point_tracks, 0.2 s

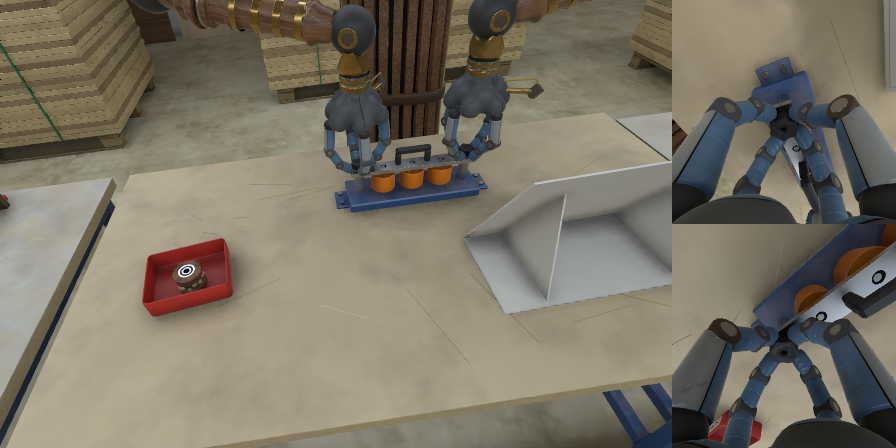R 51 -137 871, 8 72 69, 21 67 -71, 27, tips 0 -23 177, 23 -3 177, 3 24 177, -24 2 177. L 299 -171 879, 8 72 69, 52 56 -64, 24, tips 0 22 177, 23 -3 177, -12 -21 176, -23 6 177. Base. Camera 612, -8 -72 -69
0: (355.3, 114.3, 0.788)
1: (354.9, 156.8, 0.888)
2: (360.1, 168.4, 0.854)
3: (0.000, -0.023, 0.177)
4: (0.023, -0.003, 0.177)
5: (0.003, 0.024, 0.177)
6: (-0.024, 0.002, 0.177)
10: (474.8, 99.3, 0.796)
11: (472.8, 152.8, 0.865)
12: (458.5, 144.3, 0.893)
13: (0.000, 0.022, 0.177)
14: (0.023, -0.003, 0.177)
15: (-0.012, -0.021, 0.176)
16: (-0.023, 0.006, 0.177)
base: (0.000, 0.000, 0.000)

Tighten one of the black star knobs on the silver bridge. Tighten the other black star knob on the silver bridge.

0: (355.1, 113.9, 0.787)
1: (356.8, 158.1, 0.881)
2: (357.9, 166.3, 0.858)
3: (0.000, -0.002, 0.164)
4: (-0.008, 0.006, 0.157)
5: (-0.005, -0.009, 0.155)
6: (0.009, -0.005, 0.155)
10: (474.7, 98.2, 0.794)
11: (469.4, 150.7, 0.868)
12: (461.6, 144.4, 0.888)
13: (0.000, 0.002, 0.164)
14: (-0.008, 0.009, 0.157)
15: (-0.002, 0.006, 0.158)
16: (0.007, -0.004, 0.158)
